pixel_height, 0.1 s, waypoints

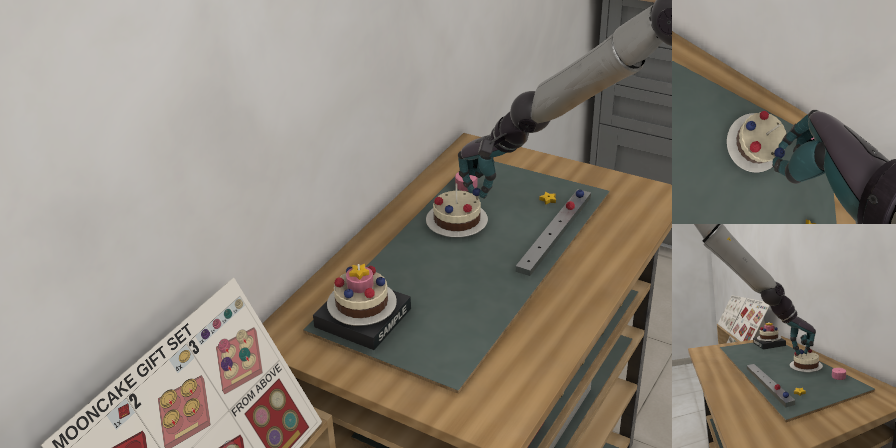R 198 1104 1674, 0 100 0, -72 0 69, 5, tips 15 32 124, 15 60 125, 7 44 68, -10 41 60, -21 40 54. Camera 1191, -5 57 82, 100 8 0

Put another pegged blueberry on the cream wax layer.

R474191080500500500495t501504499i500495498m500500500r500500499l500501499
